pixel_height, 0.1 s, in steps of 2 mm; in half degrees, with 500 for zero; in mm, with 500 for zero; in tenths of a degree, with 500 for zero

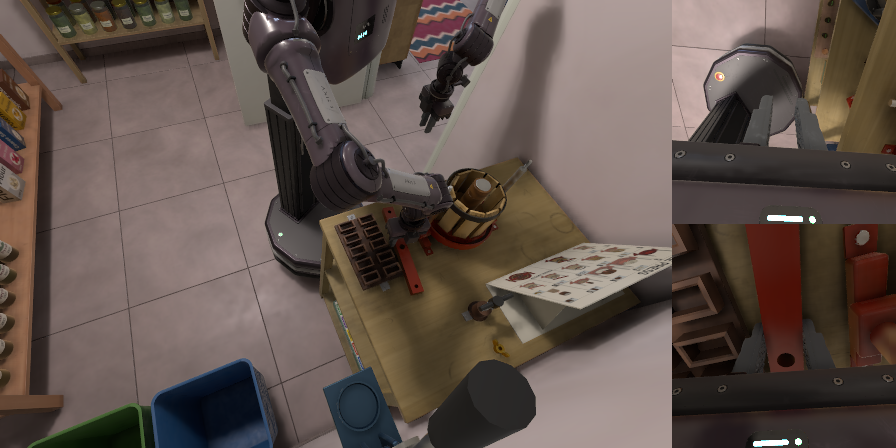R 249 845 411, 0 100 0, 97 0 23, 34. L 345 723 778, 0 100 0, 38 0 -93, 22. Base. Camera 1618, 6 87 48, 100 -6 0

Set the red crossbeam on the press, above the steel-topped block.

R399239389501500500466 L425125447 B500500500
